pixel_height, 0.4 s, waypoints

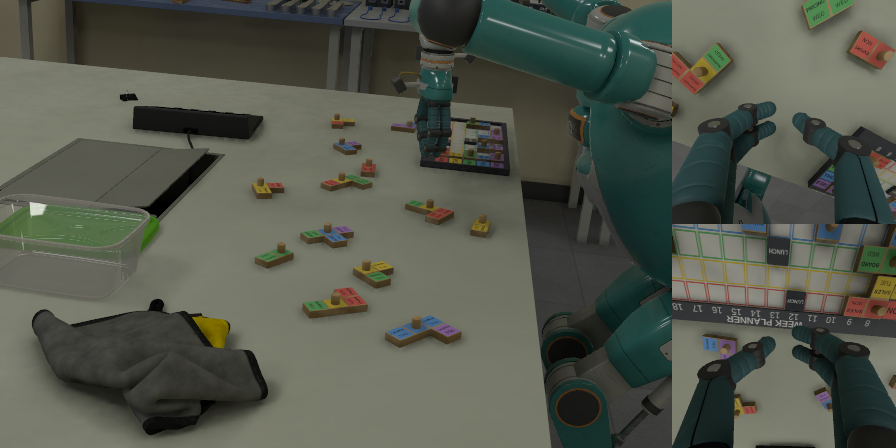R 242 454 1931, 2 100 1, -2 1 -100, 16, tips 0 -18 146, 12 16 147, -12 16 147. L 200 452 1604, 0 100 0, -28 0 96, 16, tips 0 18 146, 12 -16 147, -12 -16 146. Base. Camera 539, 2 36 93, 100 -7 0

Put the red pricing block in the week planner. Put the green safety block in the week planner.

R393121075499476501501i500500500m500500500 L384167078500444500501t500500500i500500500m500500500 B500500500
